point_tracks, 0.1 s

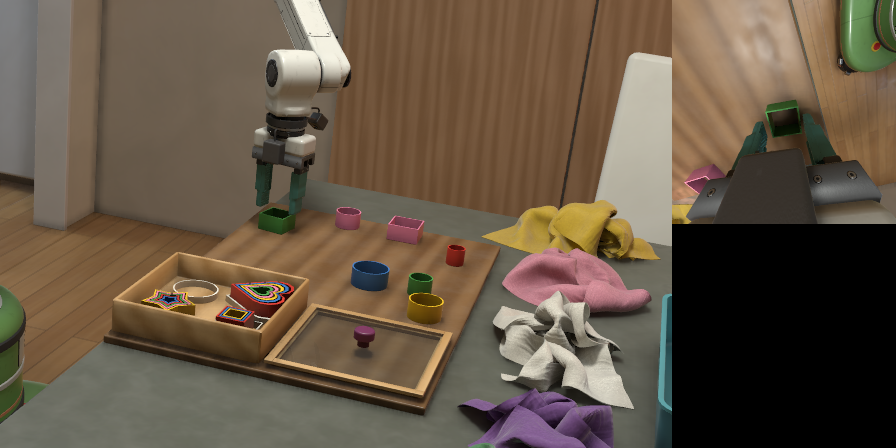R -97 -37 1908, -11 94 32, -89 -24 40, 53. Base. Camera 643, 11 -94 -32
0: (284.5, 133.1, 1.869)
1: (296.8, 206.2, 1.893)
2: (259.6, 196.4, 1.922)
base: (0.000, 0.000, 0.000)

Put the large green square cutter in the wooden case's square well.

0: (283.6, 143.7, 1.875)
1: (293.2, 215.7, 1.901)
2: (261.3, 207.2, 1.926)
